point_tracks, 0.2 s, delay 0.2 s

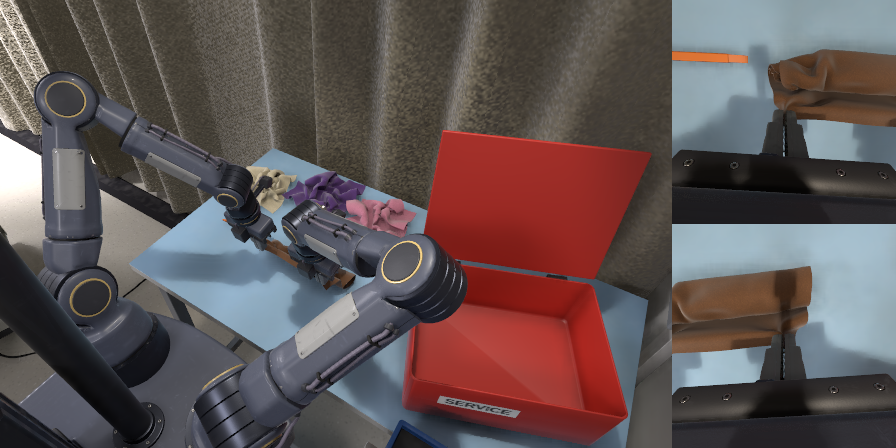R -32 124 984, 12 56 82, 83 40 -39, 2. L -185 50 1051, 11 57 82, 83 40 -39, 2. Base. Camera 868, 0 -70 -72
0: (312.8, 250.0, 0.886)
1: (317.3, 274.7, 0.988)
2: (325.0, 278.9, 0.980)
10: (246.2, 214.8, 0.953)
11: (263.1, 245.2, 1.047)
12: (256.3, 241.5, 1.055)
base: (0.000, 0.000, 0.000)

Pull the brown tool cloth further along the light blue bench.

0: (313.9, 240.4, 0.872)
1: (323.0, 260.2, 0.981)
2: (330.2, 264.0, 0.973)
10: (246.2, 205.9, 0.940)
11: (267.6, 231.5, 1.040)
12: (261.3, 228.2, 1.048)
